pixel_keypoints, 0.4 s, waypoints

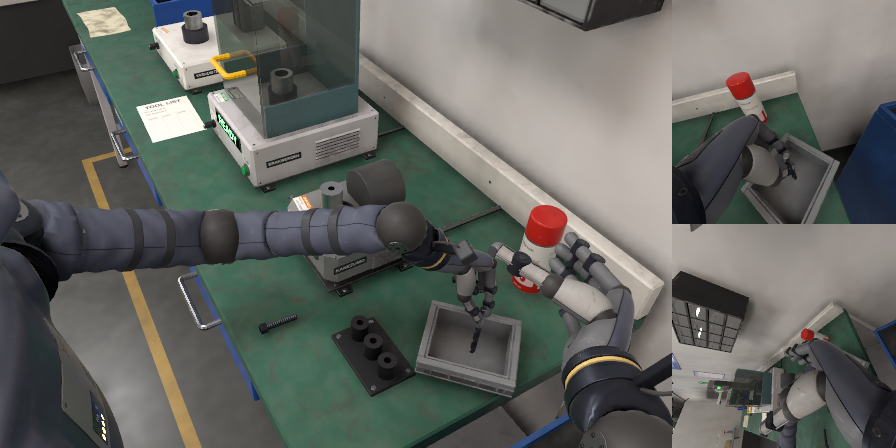R 199 25 557, -48 -64 60, 80 -3 60, 96, tips 15 -12 123, 21 106 124, 4 106 125, -13 107 122, -28 104 102. L 235 140 913, 26 90 35, -80 41 -45, 0, tips 15 -36 124, 16 -55 126, 6 -45 63, -10 -43 56, -22 -42 51. Camera 834, 0 -75 -66

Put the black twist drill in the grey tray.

R798676500 L630536506t501488496i502512496m500501501r500500500l501500500
